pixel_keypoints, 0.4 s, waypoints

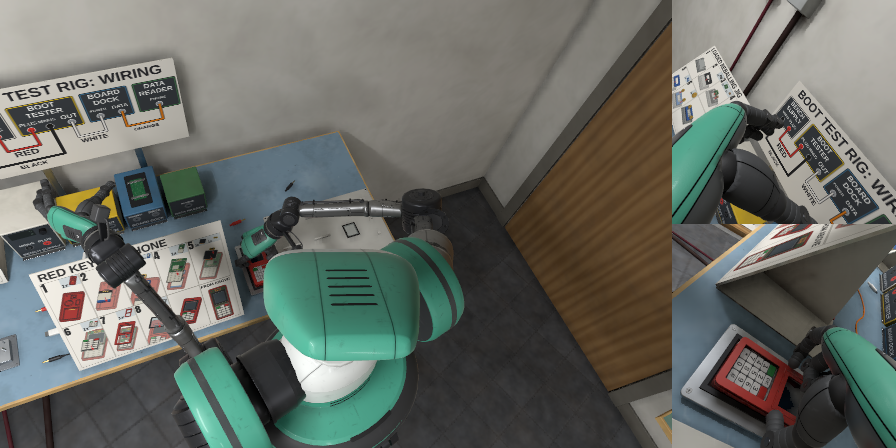R -220 108 1426, -8 49 87, -92 30 -25, 32, tips 17 15 109, 16 78 109, 6 45 63, -10 43 56, -22 42 51. L -502 -73 983, -15 -70 70, 98 -2 19, 96, tips 15 12 123, 21 -106 124, 4 -106 125, -13 -107 122, -28 -104 102. Base. Camera 1326, 11 -50 -86

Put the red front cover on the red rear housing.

R419527504427553502415560505t500509498i501491498m500500500r500500500l501499501 B500500500
